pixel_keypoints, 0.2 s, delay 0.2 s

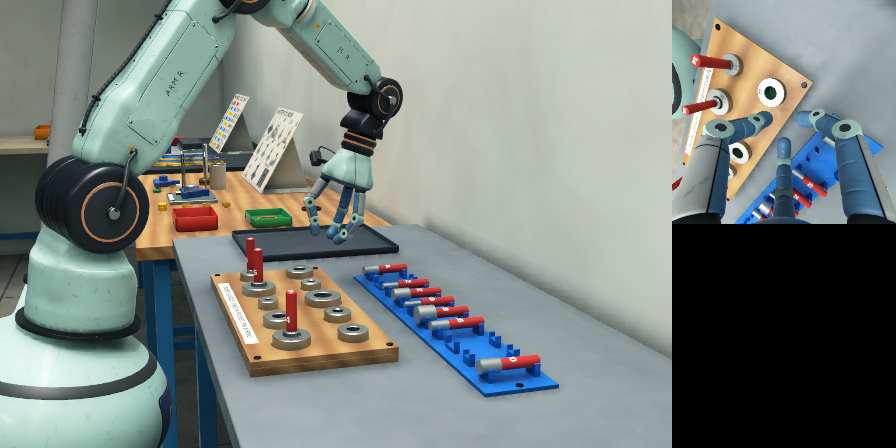R -12 14 1368, -32 94 10, 91 27 32, 32, tips 0 -24 147, 21 12 147, -21 12 147. Base. Camera 380, 0 -98 -20

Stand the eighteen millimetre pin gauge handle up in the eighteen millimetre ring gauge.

R575447527529521519548539518t500501499i500500500m500500500 B500500500
